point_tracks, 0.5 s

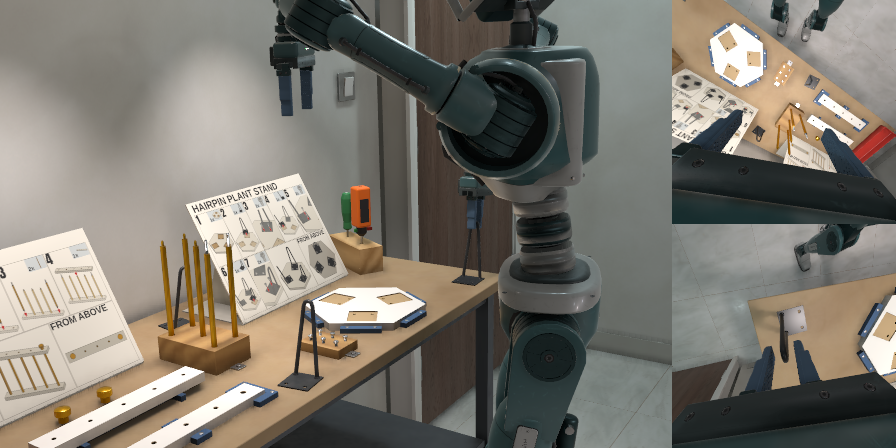R 354 0 2071, -3 99 10, -53 7 -84, 28. L -74 -225 1548, 4 97 24, -27 24 -93, 110. Base. Camera 647, -4 -97 -24
0: (475.9, 176.0, 2.059)
1: (477.2, 222.4, 2.091)
2: (469.9, 223.6, 2.051)
10: (293.1, 40.8, 1.519)
11: (285.3, 108.9, 1.487)
12: (306.7, 101.7, 1.608)
base: (0.000, 0.000, 0.000)

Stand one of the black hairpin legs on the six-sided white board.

0: (475.8, 180.1, 2.060)
1: (477.1, 226.4, 2.092)
2: (469.7, 227.7, 2.052)
10: (293.0, 40.8, 1.519)
11: (285.3, 109.0, 1.487)
12: (306.6, 101.8, 1.608)
